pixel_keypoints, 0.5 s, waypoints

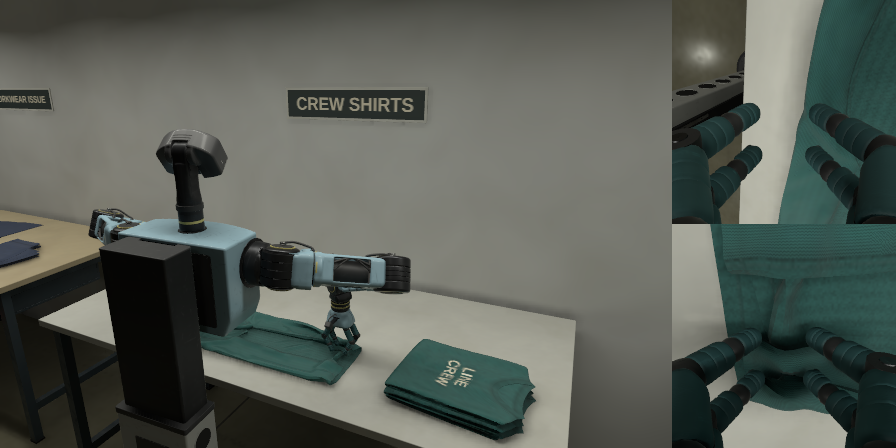R 16 388 1538, 2 95 30, -89 -12 44, 31, tips 18 -24 131, 19 23 131, -19 23 131, -19 -23 131. L -456 288 1570, -11 99 2, 31 2 95, 34, tips 19 26 131, 19 -25 131, -19 -25 131, -19 25 131. Base. Camera 865, -2 -95 -30

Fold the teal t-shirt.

R497624475506679474489673477t500496500i500504500m500505500r500496500 L363576500365629503354633497t500499500i500501500r500500500 B500500500
